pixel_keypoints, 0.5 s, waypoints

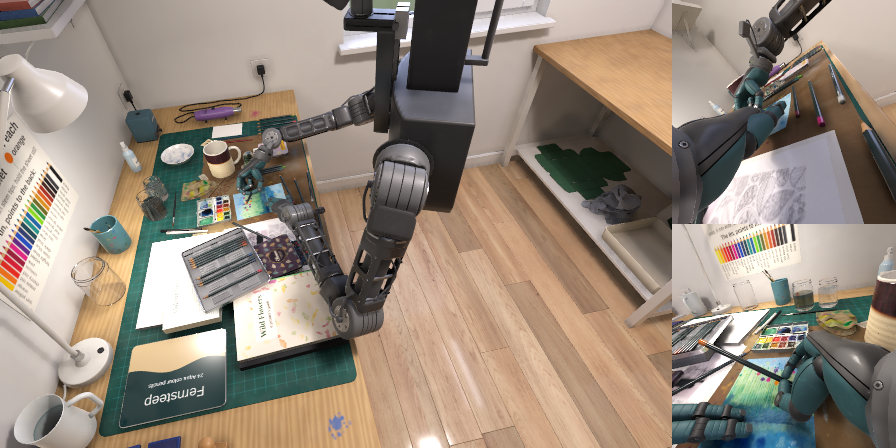R -305 -101 1335, 15 99 6, -99 16 -7, 0, tips 18 36 106, 19 53 107, 6 45 62, -10 44 56. L -174 -12 1300, -10 49 87, 56 75 -36, 21, tips 55 -104 75, 24 -134 108, 4 -147 109, -15 -136 107. Base. Camera 1678, -5 -67 -75

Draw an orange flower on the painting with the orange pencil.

R411409499419457499413459499t502514493i504483485m500499501r500500500 L449469507453502506450495503t500500500i500511508m500502502r499504503
